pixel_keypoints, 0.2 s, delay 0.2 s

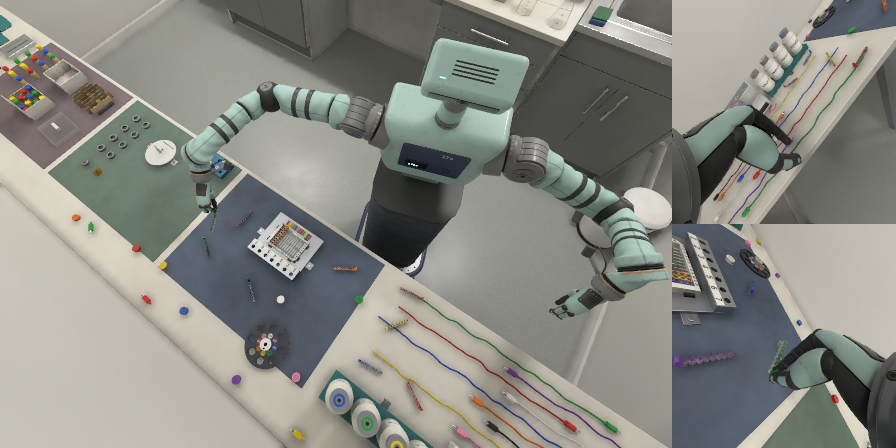R -415 -52 1023, 2 42 91, -15 90 -42, 0, tips 13 33 105, 14 45 106, 5 37 56. L 575 216 785, 2 38 92, 72 -64 25, 8, tips 13 -24 105, 13 -54 105, 6 -36 62. Base. Camera 1012, -2 -38 -92

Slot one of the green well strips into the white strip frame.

R363448501379472500377480500t501507497i501492497m500500500 L752610500721614501714628499t500501500i500499500m500500500 B551593463
